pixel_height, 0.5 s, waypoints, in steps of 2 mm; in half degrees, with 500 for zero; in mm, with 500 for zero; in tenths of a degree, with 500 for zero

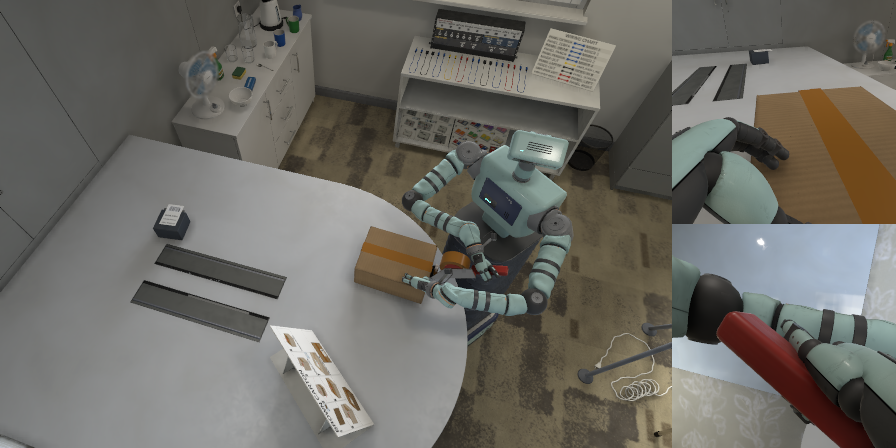R 563 1506 780, 53 65 -54, -33 -42 -84, 0, tips 54 83 64, 18 34 67, 4 34 63. L 291 1568 834, 5 74 67, 99 3 -11, 65, tips 13 -1 104, 18 -78 106, 3 -79 105. Base. Camera 2758, -1 82 57, 100 2 0

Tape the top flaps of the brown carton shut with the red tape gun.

R488283614502500502500t501498502i500499494m500502492 L415277591499500496502t501500500i500500500m492496501 B500500500
